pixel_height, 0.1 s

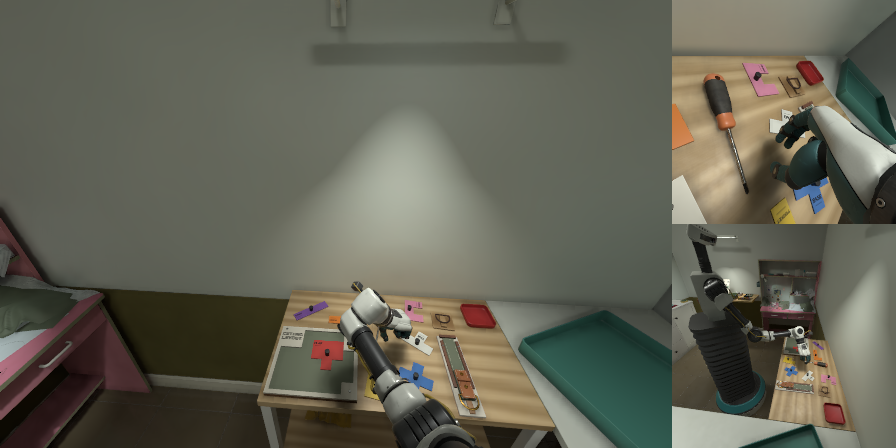R 175 714 569, 0 100 2, 91 -1 43, 27, tips 15 26 124, 24 68 125, 6 68 125, -10 40 66, -21 39 59. Base. Head -31 29. Camera 777, 0 48 88, 100 0 0

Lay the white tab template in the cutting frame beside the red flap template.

R409332060499505500501t500499500i500500499m500500500r500500500l500500500 B500500500
